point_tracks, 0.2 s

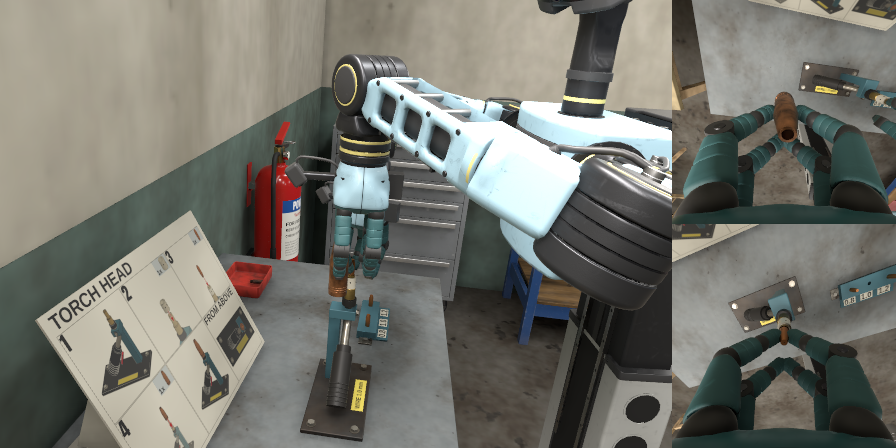R 44 72 899, -6 94 34, 45 -28 85, 3, tips 19 -9 129, 19 10 129, -19 5 130, -19 -4 131. L 23 52 679, -7 94 34, 1 -34 94, 16, tips 18 17 130, 19 -15 130, -19 -5 130, -19 5 130. Base. Camera 602, 7 -94 -34
0: (367.1, 197.6, 0.858)
1: (358.5, 268.7, 0.889)
2: (364.2, 264.0, 0.909)
3: (0.019, -0.009, 0.129)
4: (0.019, 0.010, 0.129)
5: (-0.019, 0.005, 0.130)
6: (-0.019, -0.004, 0.131)
10: (361.6, 171.5, 0.638)
11: (353.0, 258.3, 0.695)
12: (353.5, 270.1, 0.662)
13: (0.018, 0.017, 0.130)
14: (0.019, -0.015, 0.130)
15: (-0.019, -0.005, 0.130)
16: (-0.019, 0.005, 0.130)
base: (0.000, 0.000, 0.000)

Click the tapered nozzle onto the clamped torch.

0: (367.7, 196.7, 0.859)
1: (359.3, 267.5, 0.891)
2: (364.3, 263.4, 0.908)
3: (0.019, 0.017, 0.112)
4: (0.019, -0.030, 0.098)
5: (-0.019, -0.035, 0.095)
6: (-0.019, 0.036, 0.093)
10: (362.1, 171.0, 0.638)
11: (353.5, 260.1, 0.689)
12: (353.8, 267.0, 0.669)
13: (0.018, -0.010, 0.117)
14: (0.018, 0.028, 0.095)
15: (-0.019, 0.035, 0.094)
16: (-0.019, -0.035, 0.094)
